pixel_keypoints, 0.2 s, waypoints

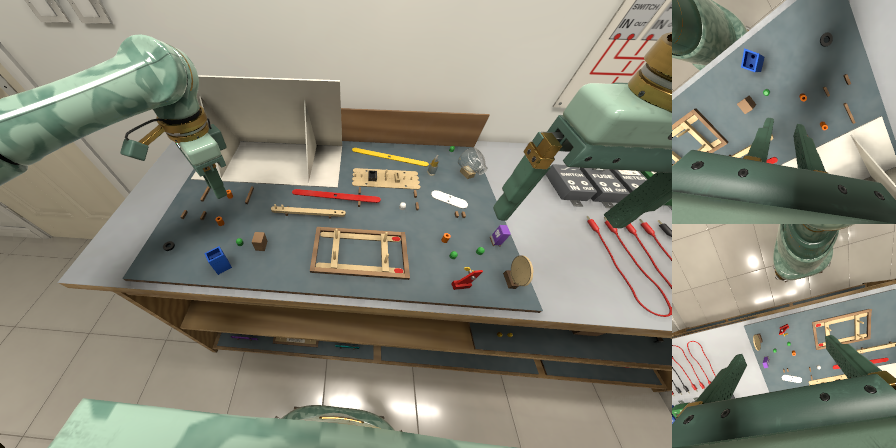R 244 -14 277, 0 62 78, -100 -7 5, 110. L -241 -76 515, 0 63 78, -64 -60 48, 30. Base. Camera 510, 0 -62 -78

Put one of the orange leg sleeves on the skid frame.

R839314504 L353394588374451577380474571
